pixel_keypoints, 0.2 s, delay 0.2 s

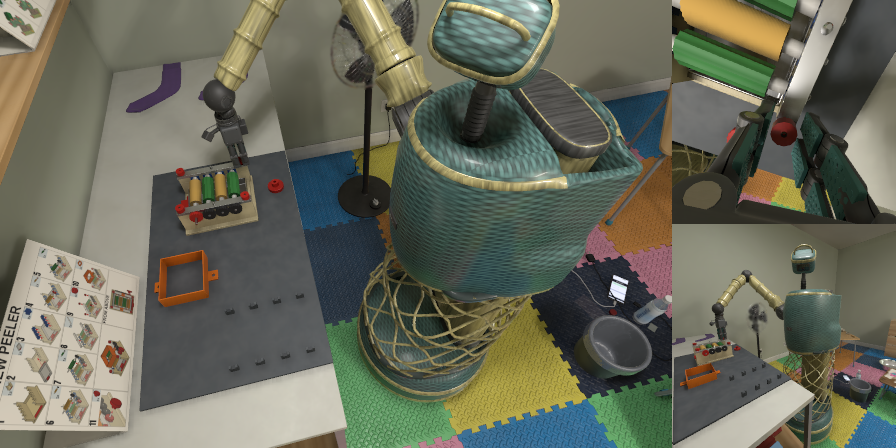R -312 -216 1264, 5 60 80, -31 -75 58, 30. Base. Camera 1012, -4 -59 -81

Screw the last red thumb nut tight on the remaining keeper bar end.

R394356499411402507397397493
